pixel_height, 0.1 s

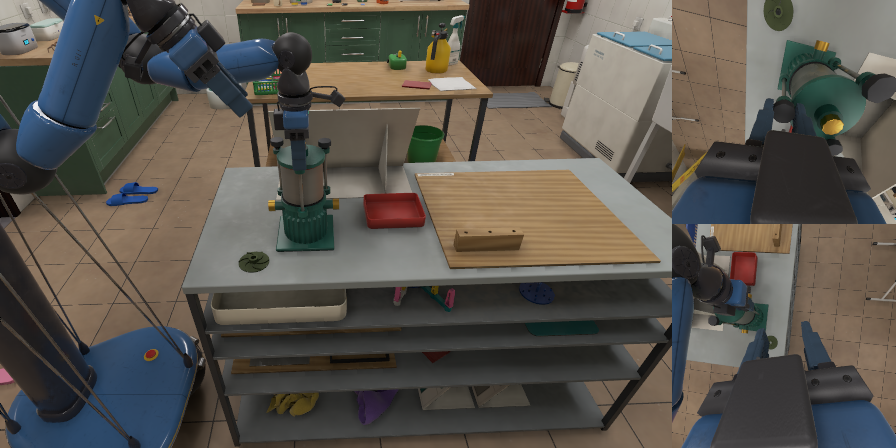R -160 232 656, 54 82 17, 30 0 -95, 49. L -85 424 811, 0 100 0, -6 0 100, 30. Base. Camera 682, -1 59 80, 100 1 0

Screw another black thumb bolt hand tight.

R238099450 L298159259500500500513 B500500500
